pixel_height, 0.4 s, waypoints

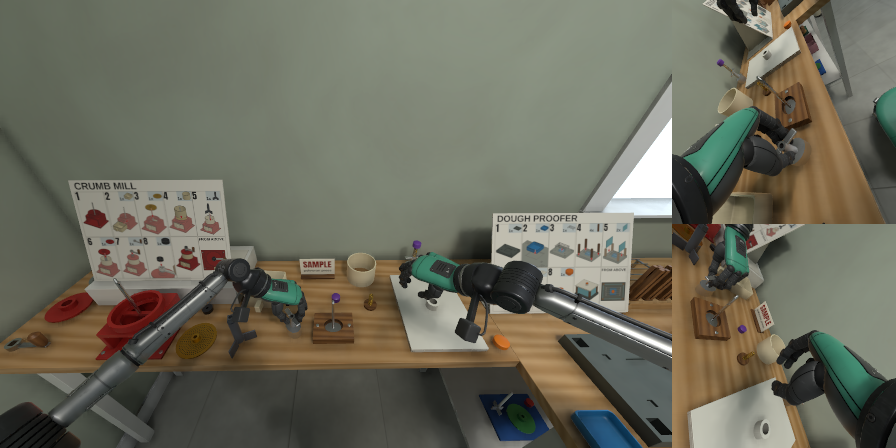R 190 423 371, -3 92 39, -72 -29 63, 26, tips 15 26 124, 23 67 126, 6 68 125, -10 40 66, -21 39 60. L -118 542 368, 1 100 0, -96 1 -26, 7, tips 16 -35 124, 24 -58 125, 6 -55 125, -10 -40 63, -21 -39 57. Base. Camera 595, 0 54 84, 100 0 0

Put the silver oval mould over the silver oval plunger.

R413287173500499500501t500501500m500500500r500500500l501500500 L290313074500501500493t500494498i499504498m500505498r500500496l500500497 B500500500
